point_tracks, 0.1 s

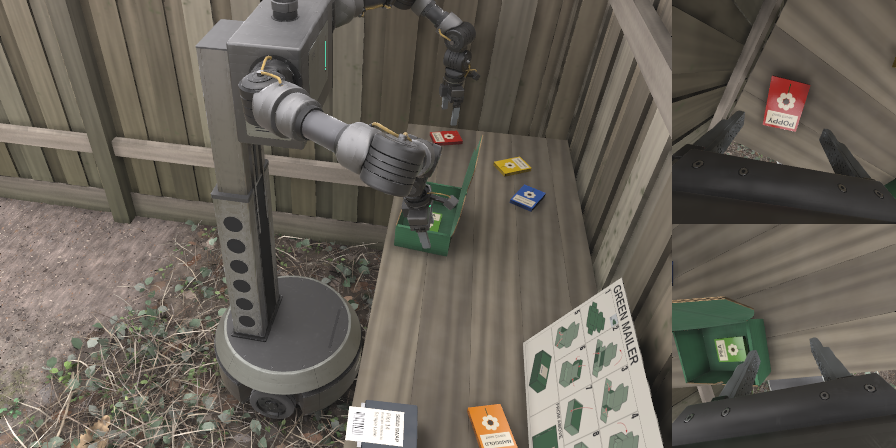R 238 20 1503, 29 63 72, -20 78 -60, 70. L 405 -395 2077, -1 76 65, 14 64 -75, 105. Base. Camera 1948, 1 -76 -65
0: (418.2, 200.3, 1.417)
1: (428.6, 217.3, 1.530)
2: (425.0, 244.6, 1.477)
10: (452.9, 81.9, 1.999)
11: (453.3, 121.7, 2.030)
12: (443.5, 104.2, 2.124)
base: (0.000, 0.000, 0.000)

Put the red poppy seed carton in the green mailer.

0: (418.1, 200.2, 1.417)
1: (428.6, 217.2, 1.530)
2: (424.9, 244.6, 1.477)
10: (452.5, 85.4, 2.006)
11: (453.0, 124.9, 2.036)
12: (443.2, 107.4, 2.131)
